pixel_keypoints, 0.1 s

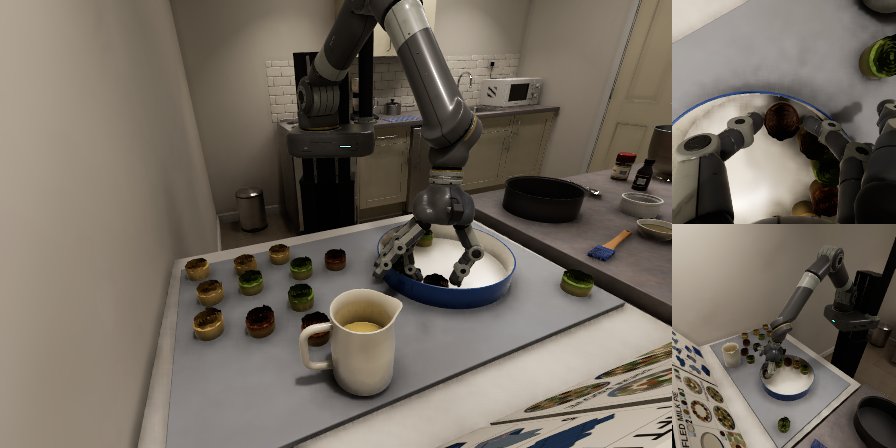R 199 99 629, -3 98 19, -99 -6 13, 50, tips 0 -38 176, 30 113 166, 0 35 178, -30 113 166. Base. Camera 435, -4 -90 -43

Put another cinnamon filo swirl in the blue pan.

R599467480615560483575556482t500498500i500504497m500504500r500504497 B500500500
